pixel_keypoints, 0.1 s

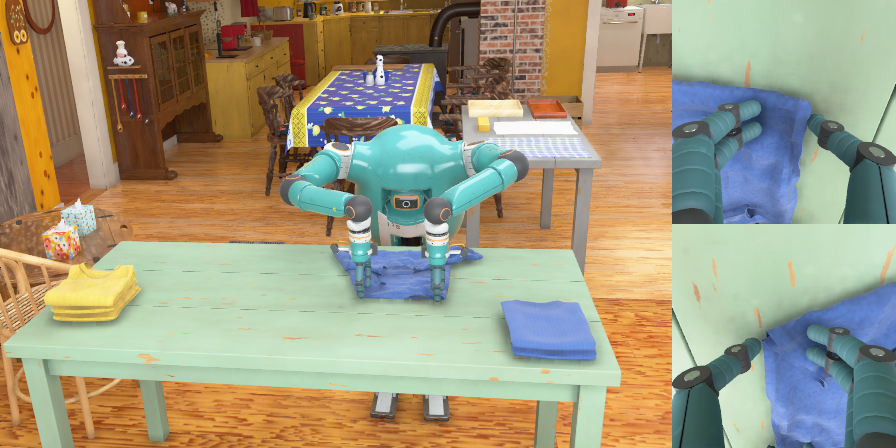R 73 175 1950, 5 92 39, 16 -39 91, 43, tips 0 -31 146, 12 30 147, -12 30 147. L 277 182 1917, 6 92 38, -15 39 -91, 44, tips 0 31 145, 12 -30 147, -12 -30 147. Base. Camera 1661, -4 -93 -35

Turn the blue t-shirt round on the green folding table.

R523536501524604499526586503t500500500i500500500m500499500 L600540501599609499600591503t500500500i500500500m500500500
